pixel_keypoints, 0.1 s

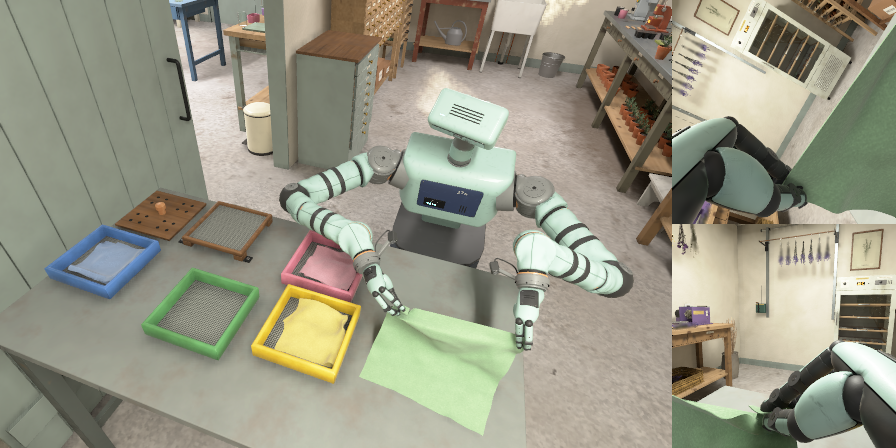R 142 189 874, 64 77 4, -29 29 -91, 0, tips 11 33 105, 19 39 104, 3 39 106. L 386 249 817, 5 96 29, 39 -29 87, 0, tips 12 -32 105, 16 -41 105, 2 -42 105. Base. Camera 858, 4 -77 -63

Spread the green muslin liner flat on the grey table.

R530564522564620526561628520t503515494i498493497m502494497 L685599525680670524679678524t502482493i501511496m501505497 B500500500
